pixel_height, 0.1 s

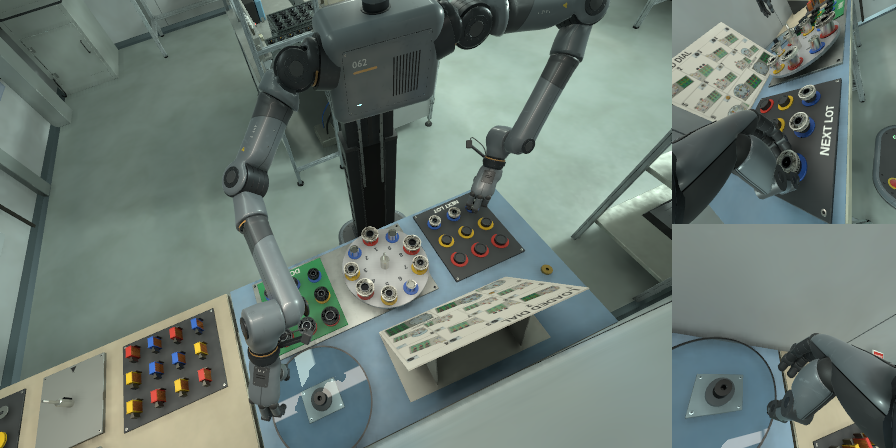R -237 810 77, 1 100 1, -20 1 -98, 46, tips 16 16 124, 26 77 124, 6 78 125, -13 40 66. L 342 930 652, 0 100 0, 44 0 90, 32, tips 17 -21 124, 26 -70 125, 6 -70 125, -13 -40 66. Base. Camera 932, -11 83 54, 99 14 0

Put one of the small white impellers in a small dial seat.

R281391123t500499500i500500500m500500500r500500499 L473199018500499500484t501491499i500505499m500504499r500500497 B500500500
